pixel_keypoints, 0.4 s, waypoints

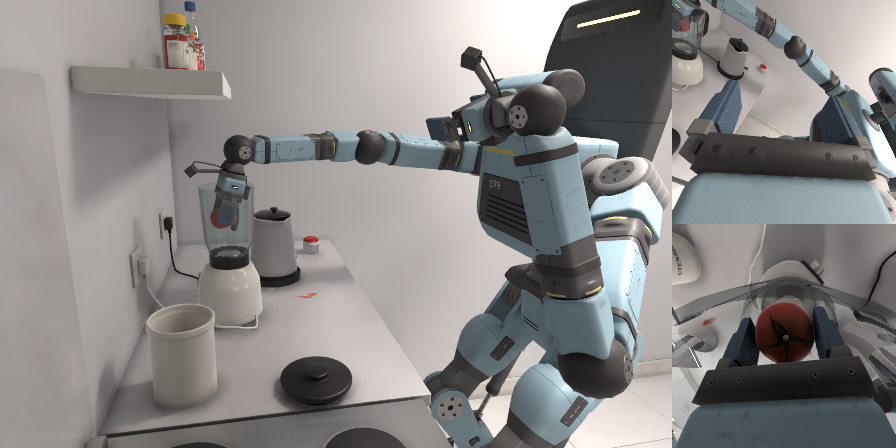R -290 -19 1117, -28 95 14, -40 -25 88, 64. L 217 -191 784, -41 -18 89, 84 -46 29, 94. Camera 557, 2 -97 -26

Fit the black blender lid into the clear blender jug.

R399415499389488495384477501 L670335500
